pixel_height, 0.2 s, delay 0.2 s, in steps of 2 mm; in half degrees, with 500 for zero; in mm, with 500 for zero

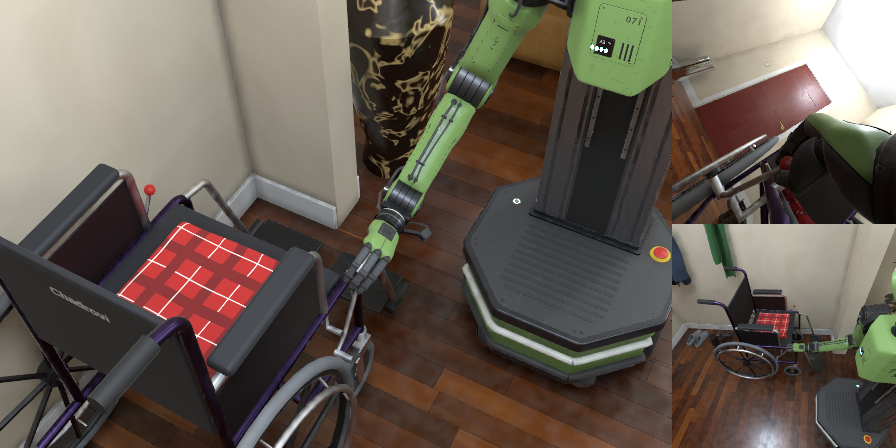R -39 1370 967, -60 52 -61, 6 -73 -68, 8, tips 14 34 123, 21 55 124, 4 58 125, -12 53 122. Camera 1887, -5 77 64, 100 6 0

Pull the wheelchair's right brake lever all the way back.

R355285264502501501492t502512496i499496498m501495498r500500500
